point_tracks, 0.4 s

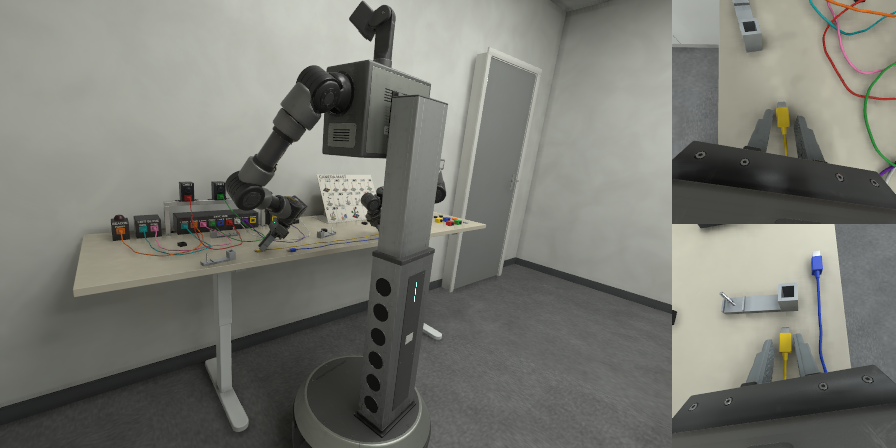R 245 35 1661, 39 67 63, 72 20 -67, 28. L -297 91 1283, -65 76 -2, -31 -24 92, 31. Base. Camera 429, 6 -97 -23
0: (374.8, 213.7, 1.586)
1: (378.2, 228.7, 1.677)
2: (385.7, 230.7, 1.645)
10: (280.7, 222.8, 1.285)
11: (260.7, 243.6, 1.306)
12: (262.0, 247.5, 1.260)
base: (0.000, 0.000, 0.000)

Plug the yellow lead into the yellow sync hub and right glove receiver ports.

0: (374.9, 214.4, 1.585)
1: (380.4, 229.9, 1.667)
2: (383.5, 230.8, 1.654)
10: (280.7, 223.6, 1.285)
11: (261.0, 245.5, 1.292)
12: (261.5, 247.1, 1.274)
